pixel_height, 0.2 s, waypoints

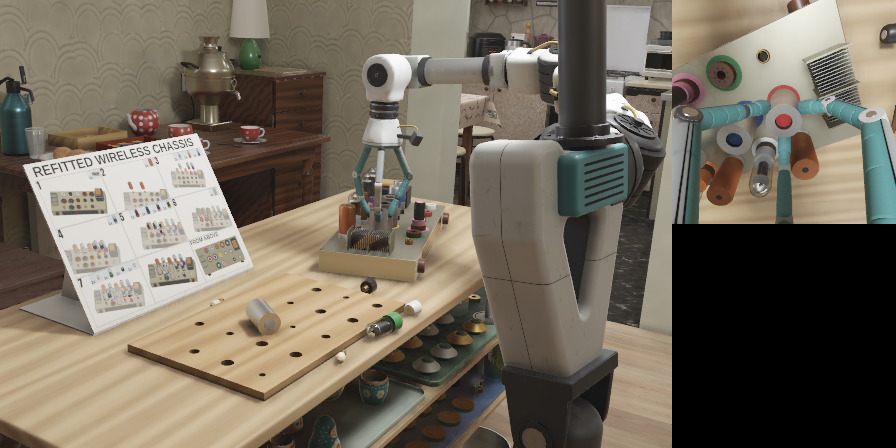R 105 437 1611, 0 100 0, -92 0 -38, 34, tips 0 -23 199, 20 11 199, -20 12 199. Base. Camera 548, 1 28 96, 100 -3 0

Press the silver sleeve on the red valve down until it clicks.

R378212111500500500502t500500500i502501500m500500500 B500500500
